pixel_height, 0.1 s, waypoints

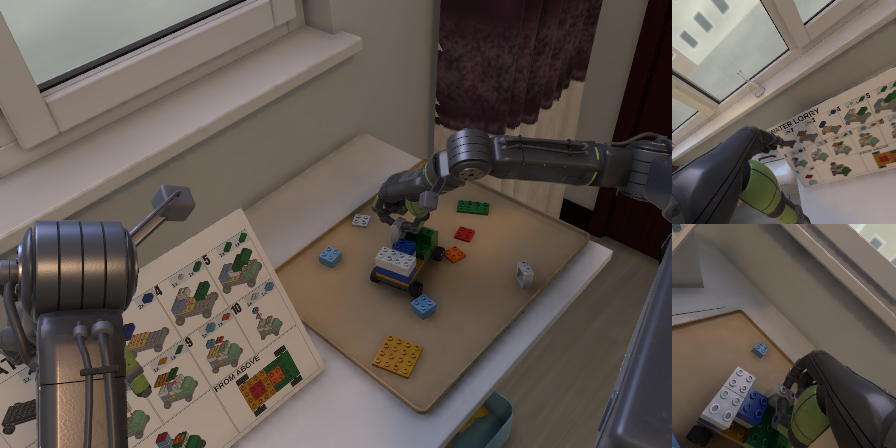R 43 749 794, -7 100 2, -85 -7 52, 3, tips 18 34 106, 18 58 108, 7 45 63, -10 43 56, -22 42 51. L -277 469 339, 0 100 0, 84 0 -54, 96, tips 15 12 123, 21 -106 124, 4 -106 125, -13 -107 122, -28 -104 102. Base. Camera 835, -6 67 74, 100 9 0

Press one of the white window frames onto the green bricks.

R397227086500500500498t501510495i503489495m500500500r500499500l501499501 L096359366 B500499500
